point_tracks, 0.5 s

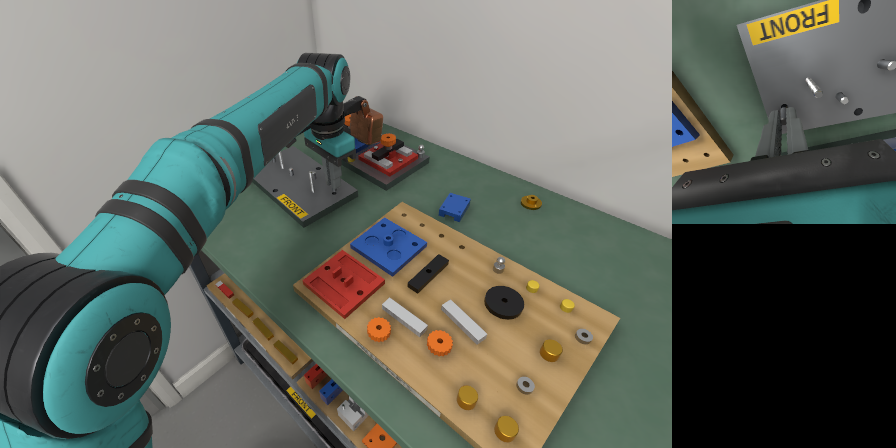R -6 -93 847, 8 73 68, -62 -50 61, 9. Camera 560, -8 -73 -68
0: (326.9, 130.1, 0.765)
1: (336.4, 182.6, 0.838)
2: (328.3, 176.9, 0.855)

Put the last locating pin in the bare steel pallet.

0: (327.0, 131.1, 0.766)
1: (335.2, 182.5, 0.842)
2: (329.5, 178.5, 0.854)
